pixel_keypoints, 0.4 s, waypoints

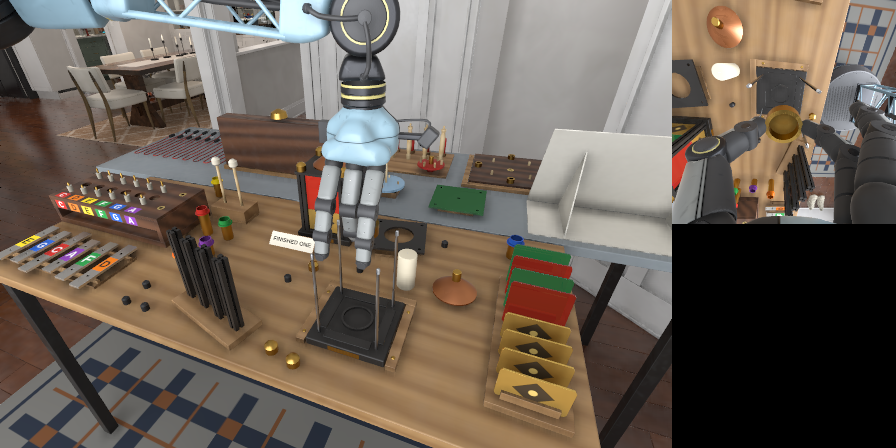R 42 -7 572, 3 87 49, -35 47 -81, 43, tips 0 -35 175, 30 94 176, 0 32 178, -30 94 176. Base. Camera 541, -4 -85 -53

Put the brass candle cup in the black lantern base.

R520497633524573606515597635t500529490i500500500m500457481r500500500 B500500500
